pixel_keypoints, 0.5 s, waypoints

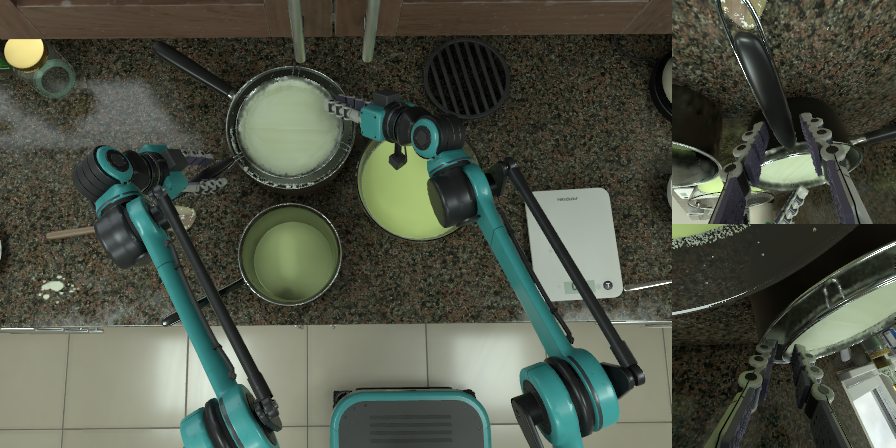R 6 -224 1149, -60 -34 72, -80 30 -52, 20. L -231 -95 1128, 42 -9 90, -52 -84 16, 40. Camera 2126, 0 -19 -98

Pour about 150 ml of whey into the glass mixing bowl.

R553330458519308463499314458 L315413436
